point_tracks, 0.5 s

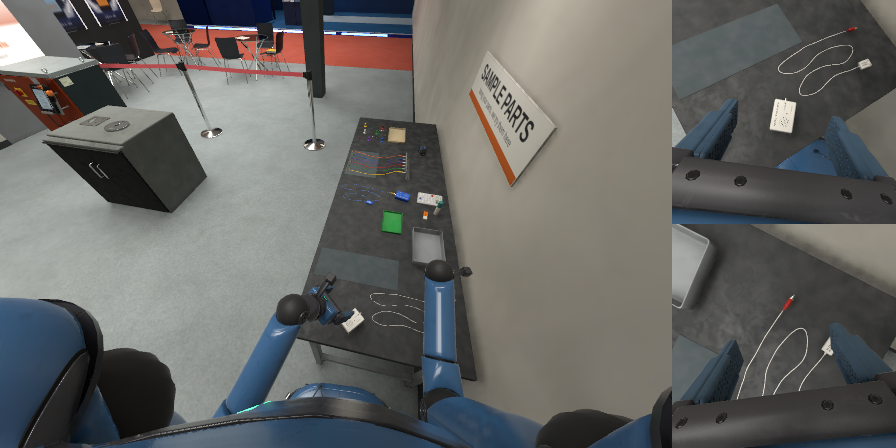R 375 249 813, 37 49 79, 41 67 -61, 94. L 9 249 715, 50 20 84, 62 59 -51, 94. Base. Camera 1768, 0 -65 -76
0: (438.2, 282.1, 0.719)
1: (427.8, 278.5, 0.848)
2: (449.7, 305.6, 0.778)
10: (316.6, 304.9, 0.614)
11: (349.6, 315.3, 0.686)
12: (327.2, 287.7, 0.744)
base: (0.000, 0.000, 0.000)

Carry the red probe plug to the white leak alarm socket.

0: (437.9, 272.9, 0.745)
1: (438.0, 273.1, 0.863)
2: (450.0, 301.9, 0.786)
10: (316.9, 305.6, 0.612)
11: (350.2, 316.4, 0.683)
12: (328.0, 288.4, 0.742)
